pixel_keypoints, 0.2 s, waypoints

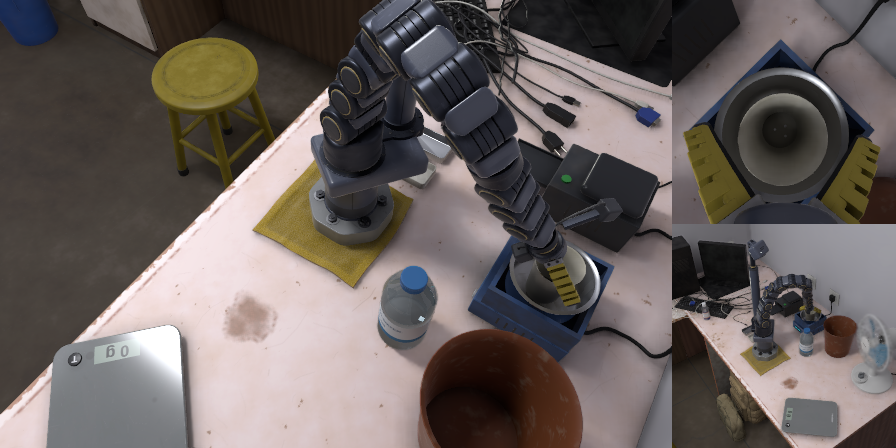R 349 63 813, 57 42 71, 7 84 -54, 88. Camera 872, -1 -54 -84

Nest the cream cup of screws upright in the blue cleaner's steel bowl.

R698507489711508491731604488
